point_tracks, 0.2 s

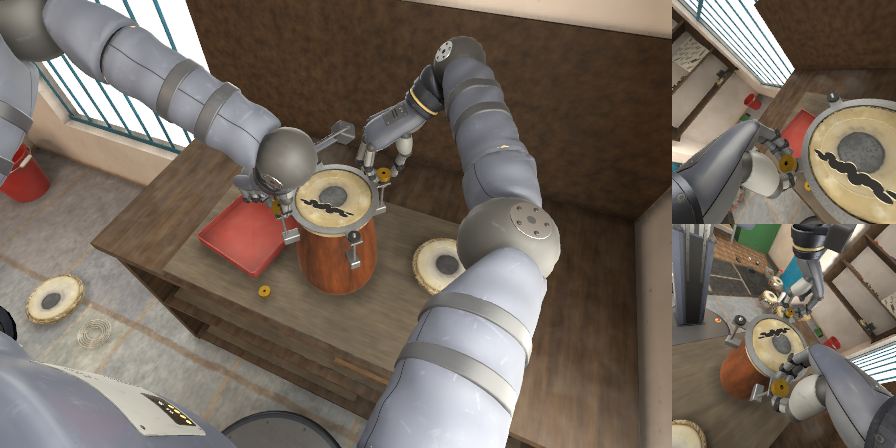R 89 -96 685, 4 60 80, -99 13 -5, 20, tips 14 27 124, 23 63 125, 6 63 125, -10 43 56, -22 42 51. L -102 -34 649, 5 60 80, 61 62 -49, 20, tips 15 -28 124, 24 -64 125, 6 -62 125, -10 -43 56, -22 -42 51. Base. Camera 789, -4 -60 -80
0: (387.4, 118.6, 0.589)
1: (393.0, 170.2, 0.686)
2: (371.8, 172.9, 0.684)
3: (0.014, 0.027, 0.124)
4: (0.023, 0.063, 0.125)
5: (0.006, 0.063, 0.125)
6: (-0.010, 0.043, 0.056)
7: (-0.022, 0.042, 0.051)
10: (264.0, 153.2, 0.552)
11: (283.8, 210.7, 0.639)
12: (271.6, 197.3, 0.658)
13: (0.015, -0.028, 0.124)
14: (0.024, -0.064, 0.125)
15: (0.006, -0.062, 0.125)
16: (-0.010, -0.043, 0.056)
17: (-0.022, -0.042, 0.051)
base: (0.000, 0.000, 0.000)

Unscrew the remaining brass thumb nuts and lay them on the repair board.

0: (387.7, 119.0, 0.589)
1: (394.8, 171.0, 0.685)
2: (371.5, 172.7, 0.685)
3: (0.015, 0.025, 0.124)
4: (0.023, 0.066, 0.125)
5: (0.006, 0.066, 0.125)
7: (-0.021, 0.041, 0.052)
10: (265.3, 152.6, 0.553)
11: (284.1, 211.6, 0.637)
12: (272.4, 196.3, 0.660)
13: (0.015, -0.026, 0.124)
14: (0.024, -0.067, 0.125)
15: (0.006, -0.065, 0.125)
16: (-0.011, -0.043, 0.056)
base: (0.000, 0.000, 0.001)
